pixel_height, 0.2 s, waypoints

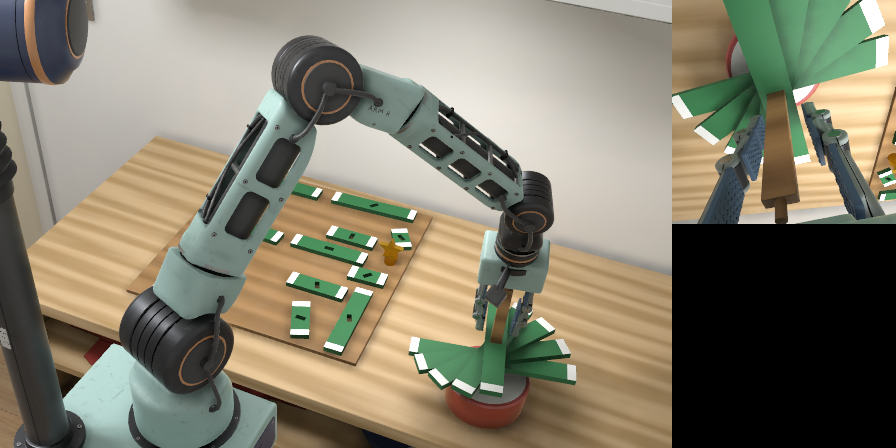R 298 939 971, 4 98 20, -98 0 21, 43. Base. Camera 1105, 2 61 79, 100 -4 0

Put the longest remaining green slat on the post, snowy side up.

R494299178501498501515 B500500500
